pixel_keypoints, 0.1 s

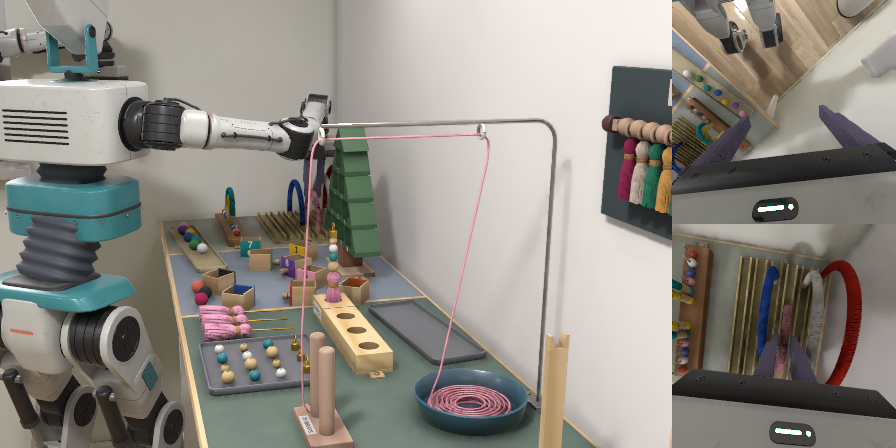R -66 -89 2274, -7 87 48, 97 -6 24, 21. L -628 -264 2207, 0 97 23, -94 -8 34, 128. Base. Camera 548, 0 -97 -23

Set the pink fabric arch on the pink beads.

R478394500471452501481451499 L269289500 B500500500
